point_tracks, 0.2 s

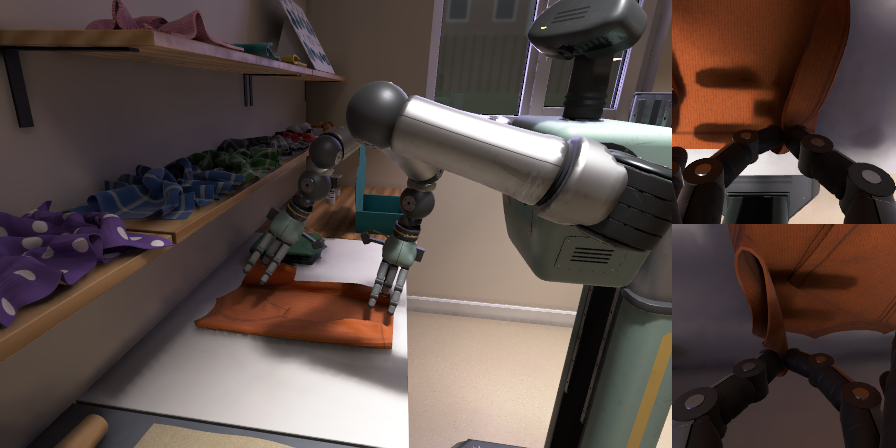R -173 91 989, -53 78 34, -16 31 -94, 0, tips 0 -10 145, 23 83 143, 0 7 147, -23 77 145. L 120 159 959, -25 89 37, 22 -32 92, 0, tips 0 9 146, 23 -78 145, 0 -7 147, -23 -78 145. Base. Camera 1268, 2 -95 -32
0: (289.4, 222.0, 0.948)
1: (267.3, 257.7, 0.998)
2: (264.7, 260.9, 0.979)
3: (0.000, -0.010, 0.145)
4: (0.023, 0.083, 0.143)
5: (0.000, 0.007, 0.147)
6: (-0.023, 0.077, 0.145)
10: (400.0, 245.5, 0.914)
11: (385.0, 286.7, 0.968)
12: (384.1, 290.6, 0.950)
13: (0.000, 0.009, 0.146)
14: (0.023, -0.078, 0.145)
15: (0.000, -0.007, 0.147)
16: (-0.023, -0.078, 0.145)
base: (0.000, 0.000, 0.000)

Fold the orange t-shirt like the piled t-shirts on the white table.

0: (287.4, 225.4, 0.935)
1: (265.4, 261.7, 0.985)
2: (262.8, 265.0, 0.966)
3: (0.000, 0.023, 0.123)
4: (0.023, 0.088, 0.140)
5: (0.000, -0.041, 0.107)
6: (-0.023, 0.078, 0.145)
10: (400.2, 246.8, 0.910)
11: (384.6, 288.2, 0.963)
12: (384.0, 292.2, 0.944)
13: (0.000, -0.008, 0.136)
15: (0.000, 0.019, 0.133)
